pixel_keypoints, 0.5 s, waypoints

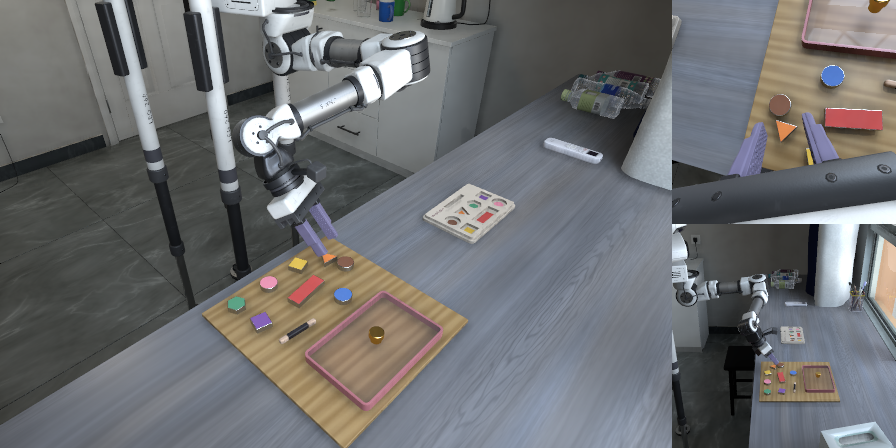R -20 31 838, 51 79 34, -35 56 -75, 43. Base. Camera 1362, 0 -81 -59

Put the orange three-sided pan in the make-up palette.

R456468519496529519485560519 B500500500
